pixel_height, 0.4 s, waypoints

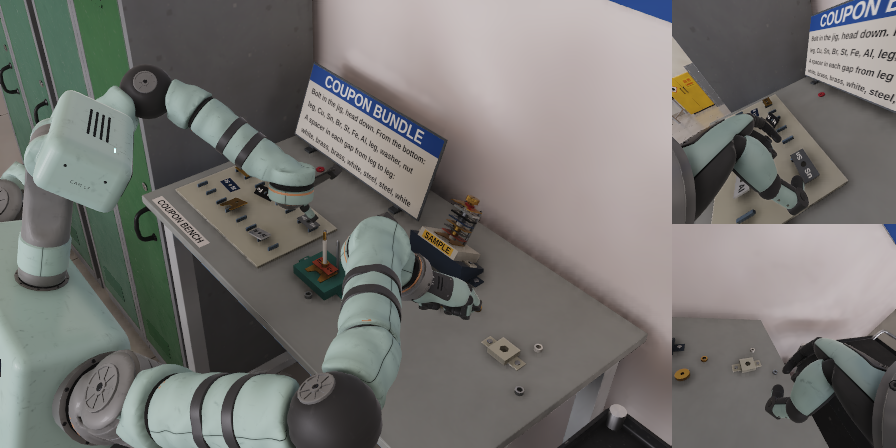R 161 781 806, 8 93 37, 98 0 -21, 11, tips 14 23 91, 14 56 92, 6 37 62. L -66 890 1200, 34 90 26, 61 0 -80, 35, tips 13 -6 94, 12 -72 95, 5 -36 62. Base. Camera 937, 0 61 79, 100 0 0

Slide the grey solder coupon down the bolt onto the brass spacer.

R445309156500500500500t500500500i500500500m500500500 L309222006500500500501t501500500i500500500m500500500
